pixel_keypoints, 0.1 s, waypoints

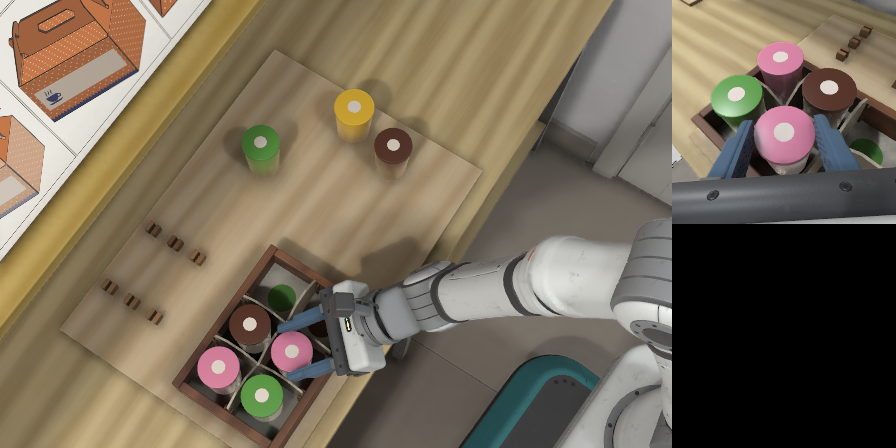R -55 165 1246, -79 36 50, -21 -92 33, 53. Base. Camera 1334, 0 -34 -94

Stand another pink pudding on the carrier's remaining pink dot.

R531648503461725504453652502 B500500500
